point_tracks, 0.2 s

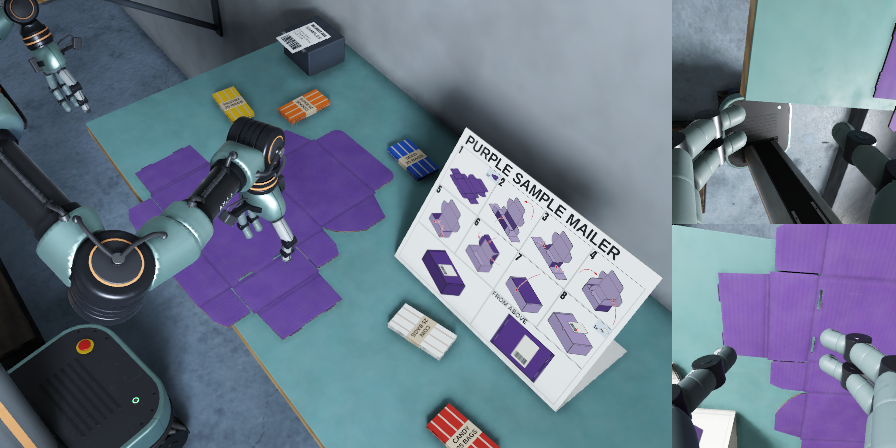R -122 28 1279, 0 64 77, -72 -53 45, 68, tips 0 -48 146, 12 37 147, -12 37 147. L -588 -271 1637, 34 80 50, 63 20 -75, 71, tips 0 49 146, 12 -39 147, -12 -39 147. Base. Camera 1150, 0 -64 -77
0: (260.8, 193.0, 1.187)
1: (283.4, 252.2, 1.259)
2: (249.6, 225.4, 1.299)
3: (0.000, -0.048, 0.146)
4: (0.012, 0.037, 0.147)
5: (-0.012, 0.037, 0.147)
10: (47.6, 55.2, 1.578)
11: (83.3, 105.0, 1.603)
12: (68.9, 102.0, 1.671)
13: (0.000, 0.049, 0.146)
14: (0.012, -0.039, 0.147)
15: (-0.012, -0.039, 0.147)
base: (0.000, 0.000, 0.000)

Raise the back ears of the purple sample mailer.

0: (261.3, 193.1, 1.187)
1: (280.2, 249.3, 1.264)
2: (253.7, 228.3, 1.295)
3: (0.000, -0.039, 0.146)
4: (0.012, 0.025, 0.147)
5: (-0.012, 0.025, 0.147)
10: (48.1, 55.2, 1.579)
11: (82.0, 104.8, 1.611)
12: (70.6, 102.6, 1.665)
13: (0.000, 0.040, 0.146)
14: (0.012, -0.027, 0.147)
15: (-0.012, -0.027, 0.147)
